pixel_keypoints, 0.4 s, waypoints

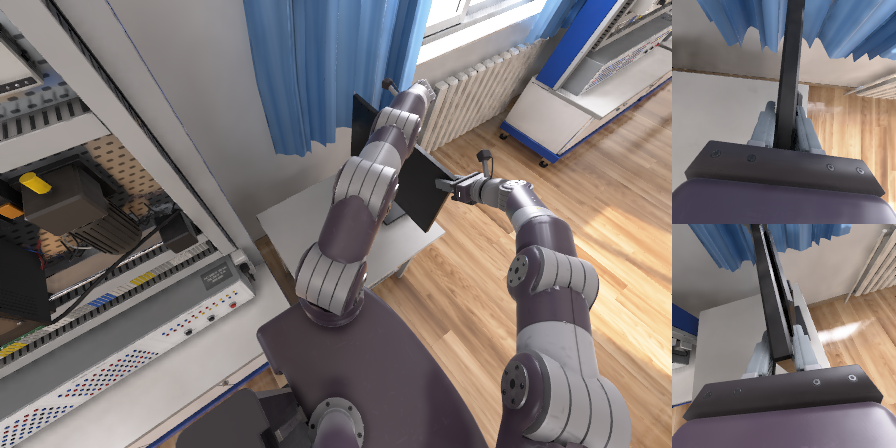R 329 -129 805, -37 -30 88, 89 -40 23, 27. L 159 -350 932, -31 -1 95, 86 -42 28, 26. Camera 1016, 0 -51 -86

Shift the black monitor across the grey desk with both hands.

R640448486602438489612432486 L560328480545346479541350487
